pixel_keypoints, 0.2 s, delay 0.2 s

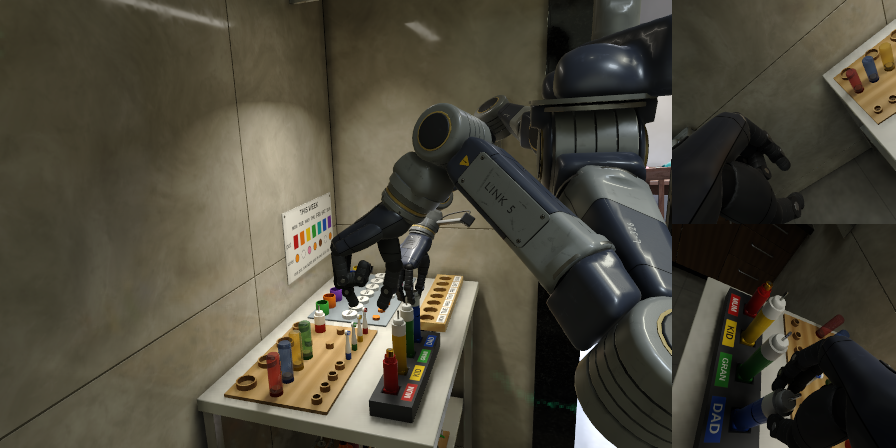R 174 162 1064, 5 98 19, -69 17 -70, 19, tips 13 30 124, 23 64 125, 5 64 125, -10 43 56, -22 42 51. L 42 99 634, 6 97 22, 93 3 -37, 14, tips 15 -27 124, 15 -67 126, 6 -44 74, -10 -40 66, -21 -39 60. Base. Camera 545, -6 -97 -23

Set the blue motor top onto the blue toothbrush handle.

R576530499580606492573610505t503525490i498486495m500486494r500500500l500500500 L525478499t500501500i500500500m500500500r500500500l500500500 B500500500
